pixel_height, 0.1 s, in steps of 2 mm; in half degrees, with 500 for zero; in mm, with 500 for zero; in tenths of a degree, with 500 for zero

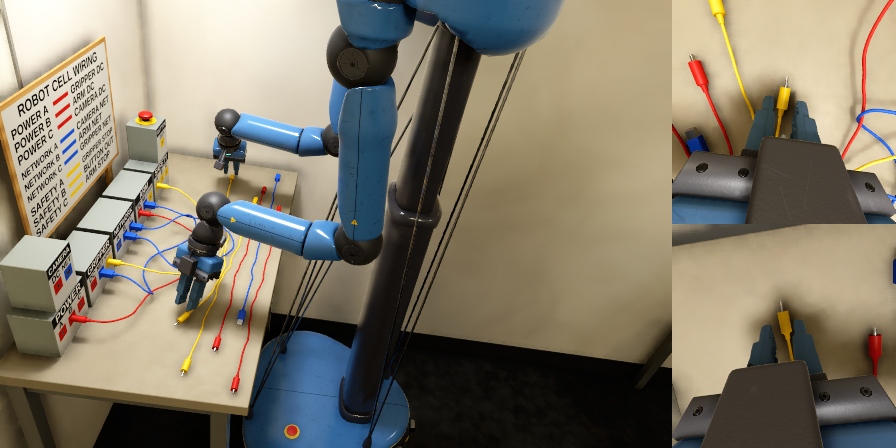R -211 841 1399, 0 91 40, 100 0 1, 22. L -211 841 808, -19 91 -35, -88 0 48, 22. Base. Camera 1711, 9 58 81, 99 -15 0

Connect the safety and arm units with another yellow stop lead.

R230173425500499500500 L185307425500499500500 B500500500
